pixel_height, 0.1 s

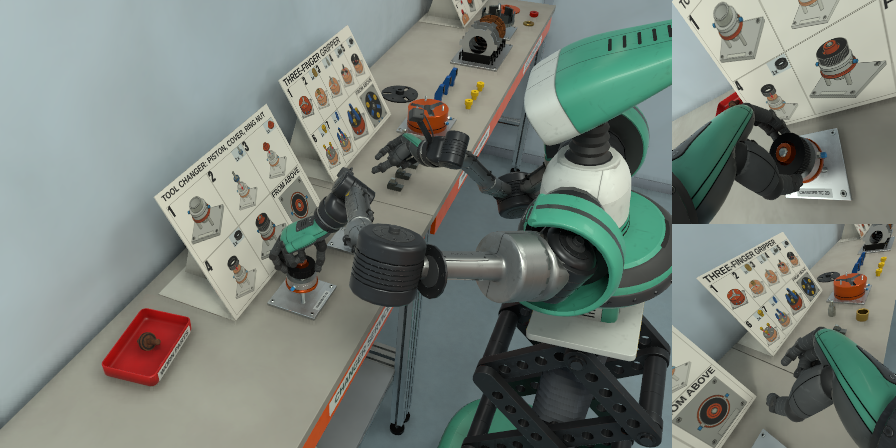R 98 798 1296, -78 62 13, 17 0 99, 26, tips 15 18 124, 15 76 125, 6 43 74, -10 40 66, -21 39 60. L -72 878 1027, 0 100 0, 100 0 -6, 50, tips 15 -13 124, 23 -79 125, 6 -78 125, -10 -43 56, -22 -42 51. Base. Camera 966, 0 60 80, 100 0 0

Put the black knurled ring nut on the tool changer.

R377161168500500500499t500500500i500499500m500500500r500500499l500500500 L300265087500553501485t503468493i498517497m500515496r500501500l500500500 B500500500
